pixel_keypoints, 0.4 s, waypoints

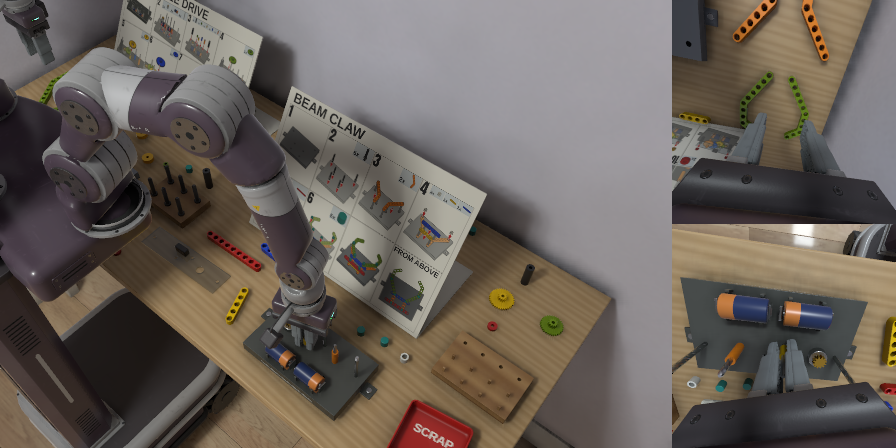R -51 197 1107, -1 63 78, -93 -30 23, 10. L -678 -392 1468, 0 63 77, -77 -49 40, 45. Base. Camera 1029, 0 -63 -78

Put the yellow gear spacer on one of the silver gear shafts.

R467618507476675507465669505 L186174500 B500500500
